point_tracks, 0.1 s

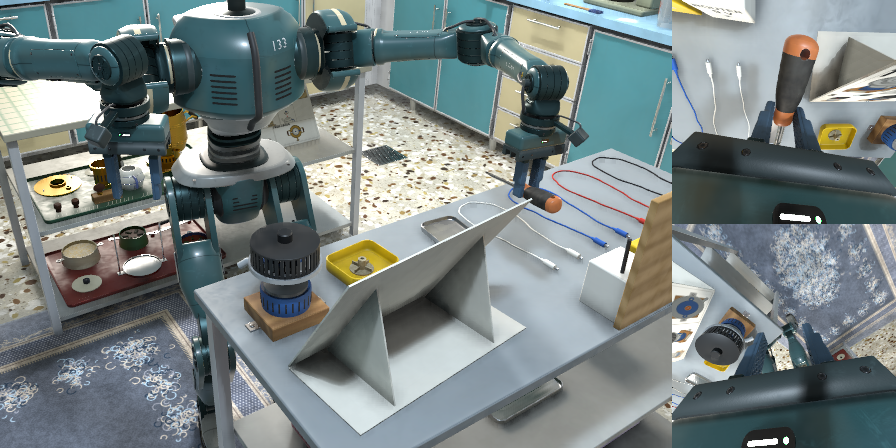R -309 -53 1046, -4 83 55, -100 -2 -5, 50. L 366 -68 1295, -4 88 47, -89 18 -42, 27. Base. Camera 822, 2 -86 -51
0: (126.3, 118.2, 0.979)
1: (158.9, 189.5, 1.047)
2: (113.4, 188.5, 1.044)
10: (536.2, 128.9, 1.239)
11: (515.5, 189.9, 1.286)
12: (534.1, 186.0, 1.305)
base: (0.000, 0.000, 0.000)

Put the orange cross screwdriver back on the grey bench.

0: (118.6, 118.4, 0.980)
1: (153.1, 189.6, 1.047)
2: (106.7, 191.7, 1.038)
10: (545.3, 148.0, 1.259)
11: (530.2, 205.4, 1.314)
12: (537.7, 203.2, 1.323)
